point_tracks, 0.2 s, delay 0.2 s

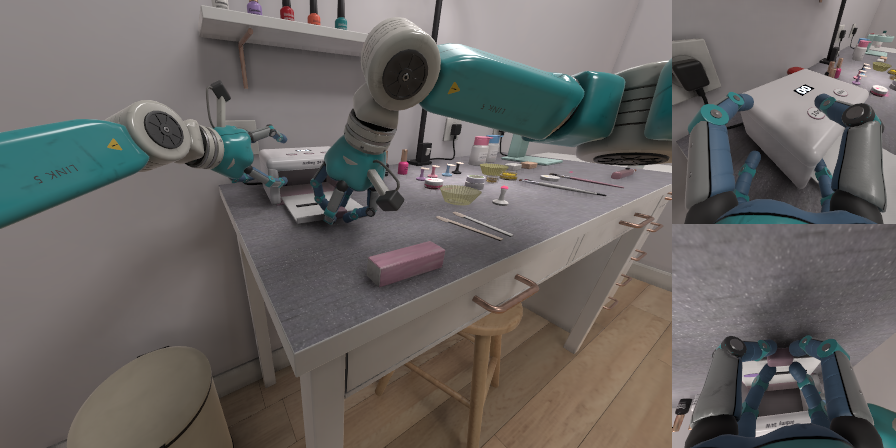R 1 -21 399, -28 65 70, -88 -47 9, 23, tips 0 -20 120, 17 0 120, 0 17 119, -22 0 122. L -138 -129 484, 39 -13 91, 70 -60 -39, 87, tips 0 51 123, 50 0 123, 0 -50 123, -57 0 123. Camera 917, 0 -91 -41
0: (362.3, 144.8, 0.315)
1: (347.2, 216.4, 0.397)
2: (323.7, 203.7, 0.401)
3: (0.000, -0.020, 0.120)
4: (0.017, 0.000, 0.120)
5: (0.000, 0.017, 0.119)
6: (-0.022, 0.000, 0.122)
10: (212.8, 148.6, 0.374)
11: (281.4, 137.0, 0.463)
12: (249.1, 175.7, 0.505)
13: (0.000, 0.051, 0.123)
14: (0.050, 0.000, 0.123)
15: (0.000, -0.050, 0.123)
16: (-0.057, 0.000, 0.123)

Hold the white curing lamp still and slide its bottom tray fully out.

0: (363.5, 145.5, 0.314)
1: (344.8, 214.6, 0.398)
2: (329.2, 206.3, 0.400)
3: (-0.001, -0.004, 0.113)
4: (-0.002, 0.000, 0.109)
5: (-0.008, -0.004, 0.108)
6: (0.012, 0.000, 0.095)
10: (209.7, 149.3, 0.375)
11: (279.0, 138.3, 0.463)
12: (246.1, 176.4, 0.505)
15: (0.000, -0.051, 0.123)
16: (-0.043, 0.000, 0.123)
